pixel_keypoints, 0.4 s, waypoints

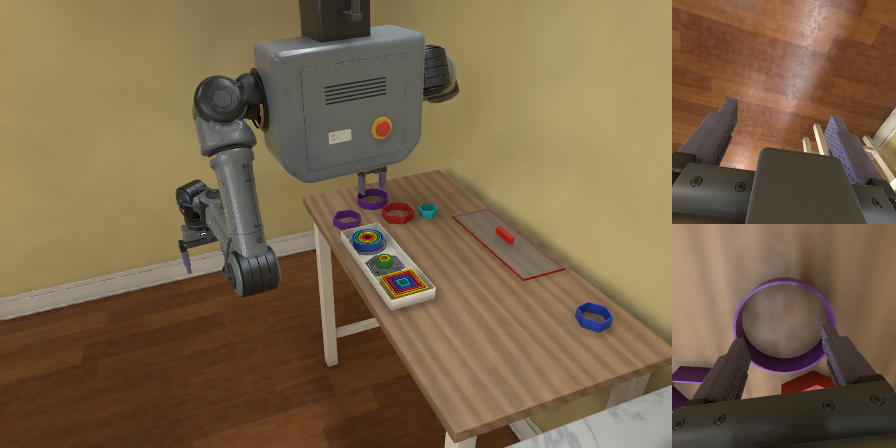R 134 -132 1855, 5 86 51, 89 -27 37, 75. L -356 107 1394, 5 86 51, 91 -24 33, 94. Base. Camera 1753, -5 -86 -51

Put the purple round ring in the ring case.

R535401501524451501546442501 L364501500 B500500500
